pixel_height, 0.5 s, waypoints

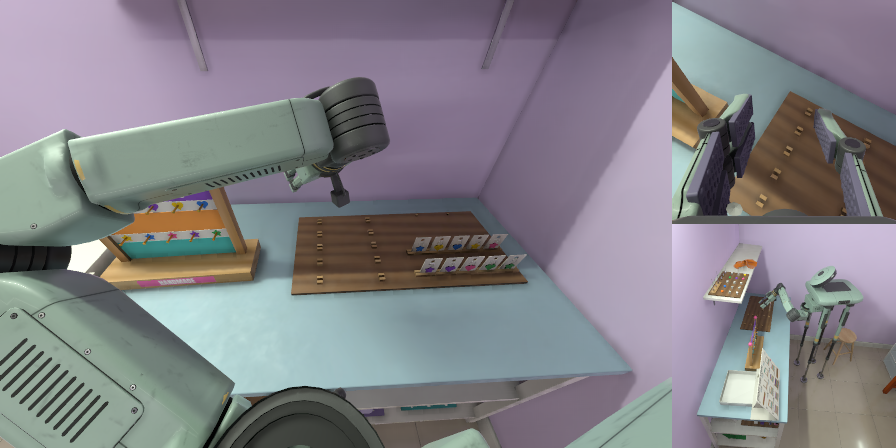R -65 241 430, -34 64 69, 85 -10 52, 53. Base. Head -21 42. Camera 546, 0 66 75, 100 0 0

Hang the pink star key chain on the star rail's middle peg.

R383192257512520508500 B500500500 E501500
